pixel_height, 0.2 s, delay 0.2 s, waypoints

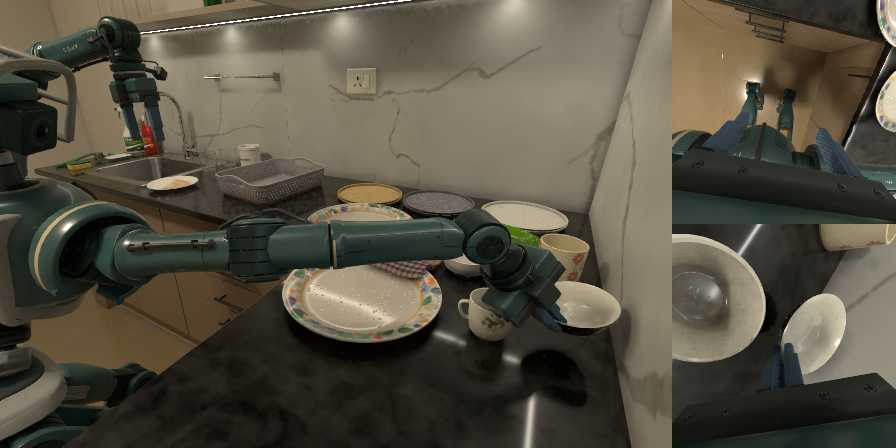R 333 358 431, 68 73 4, 67 -64 39, 4. L -445 123 821, 5 100 -2, 83 -5 -56, 93. Camera 424, -1 40 92, 100 2 0

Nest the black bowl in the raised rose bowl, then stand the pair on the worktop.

R540295109499502500497 L154140291497508492491
